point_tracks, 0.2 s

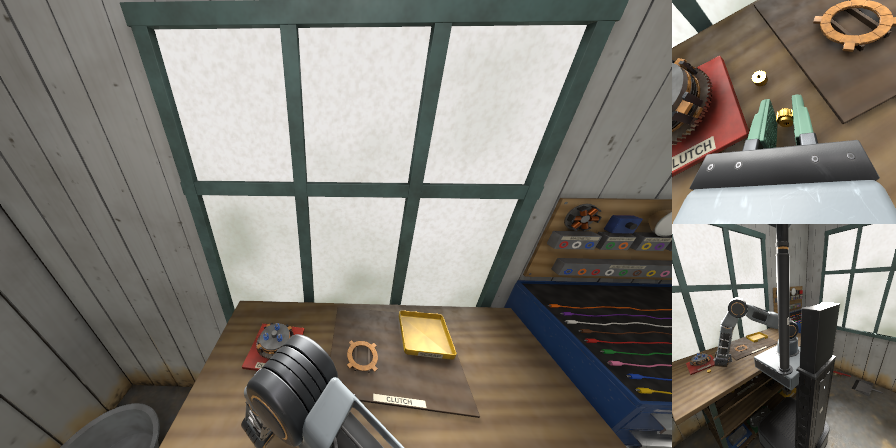R -91 469 694, 43 2 90, 88 22 -42, 22. Base. Camera 771, 0 -89 -46
0: (280.2, 401.6, 0.586)
1: (300.0, 371.0, 0.703)
2: (311.1, 377.9, 0.685)
base: (0.000, 0.000, 0.000)

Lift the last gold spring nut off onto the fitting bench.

0: (280.3, 405.8, 0.588)
1: (303.2, 374.6, 0.700)
2: (308.5, 377.9, 0.691)
